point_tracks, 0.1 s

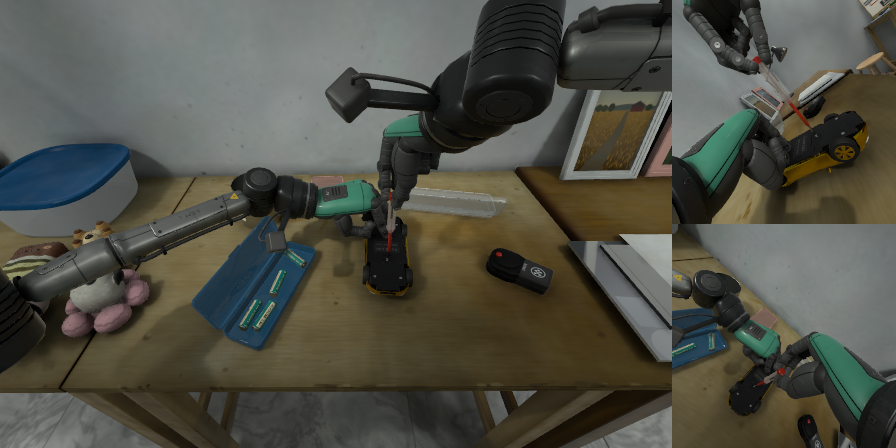R 80 -37 396, -1 71 70, -14 -69 71, 2, tips 16 39 124, 25 57 126, 6 54 125, -10 43 56, -22 41 52. L 83 17 525, 61 55 57, -79 49 37, 0, tips 21 -44 80, 17 -51 125, 6 -44 74, -10 -40 66, -22 -39 60. Base. Head 5 25. Camera 416, -2 -74 -67
0: (411.8, 106.5, 0.312)
1: (397.0, 200.4, 0.389)
2: (392.4, 190.3, 0.404)
3: (0.016, 0.039, 0.124)
4: (0.025, 0.057, 0.126)
5: (0.006, 0.054, 0.125)
6: (-0.010, 0.043, 0.056)
7: (-0.022, 0.041, 0.052)
10: (341.2, 191.4, 0.456)
11: (377.1, 235.2, 0.529)
12: (386.7, 229.8, 0.521)
13: (0.021, -0.044, 0.080)
14: (0.017, -0.051, 0.125)
15: (0.006, -0.044, 0.074)
16: (-0.010, -0.040, 0.066)
17: (-0.022, -0.039, 0.060)
base: (0.000, 0.000, 0.000)
head: (0.081, 0.429)

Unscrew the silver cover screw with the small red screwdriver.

0: (415.1, 106.3, 0.316)
1: (400.1, 199.6, 0.392)
2: (390.8, 191.2, 0.405)
3: (0.017, 0.048, 0.121)
4: (0.023, 0.048, 0.123)
5: (0.006, 0.052, 0.124)
6: (-0.011, 0.043, 0.056)
7: (-0.022, 0.041, 0.051)
10: (341.4, 192.2, 0.458)
11: (377.0, 235.9, 0.530)
12: (386.5, 230.5, 0.523)
13: (0.021, -0.044, 0.081)
14: (0.016, -0.053, 0.125)
head: (0.078, 0.429)
